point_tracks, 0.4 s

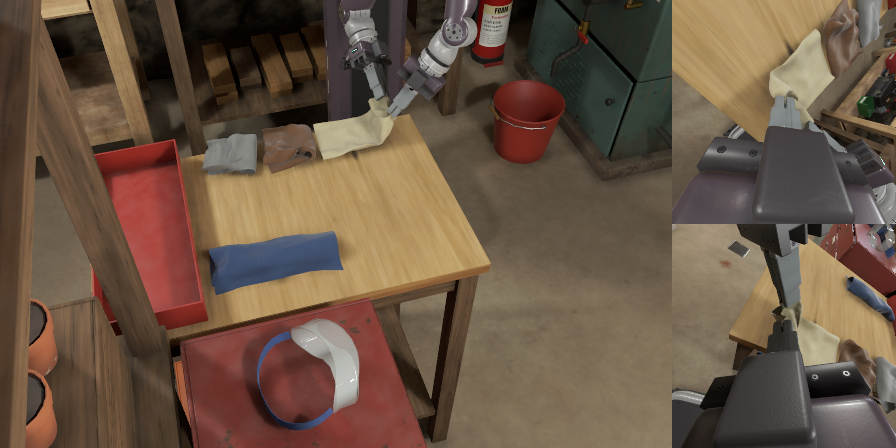R 106 -304 1629, 28 93 -22, -68 2 -73, 3. L 135 -261 1585, -56 66 50, -75 -66 2, 2. Base. Camera 1874, -3 -68 -74
0: (365.9, 47.8, 1.655)
1: (383.6, 93.4, 1.637)
2: (377.5, 92.3, 1.620)
10: (427.3, 68.0, 1.525)
11: (390.4, 105.2, 1.586)
12: (397.8, 111.7, 1.585)
base: (0.000, 0.000, 0.000)

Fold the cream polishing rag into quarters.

0: (363.5, 47.1, 1.653)
1: (380.5, 92.6, 1.631)
2: (374.4, 92.0, 1.618)
10: (424.9, 67.3, 1.522)
11: (388.2, 105.1, 1.581)
12: (395.0, 110.6, 1.582)
